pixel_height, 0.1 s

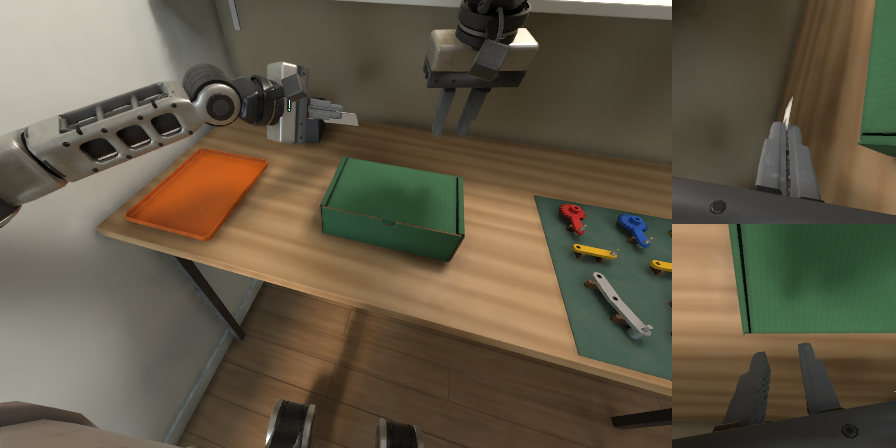R 174 206 379, 4 99 13, -100 3 6, 26. L -3 227 472, 77 36 53, -10 89 -45, 0. Base. Head 9 49. Camera 390, 0 75 66, 100 0 0

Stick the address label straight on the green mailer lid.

R449126184 L358125161499504500500 B500500500 E499499
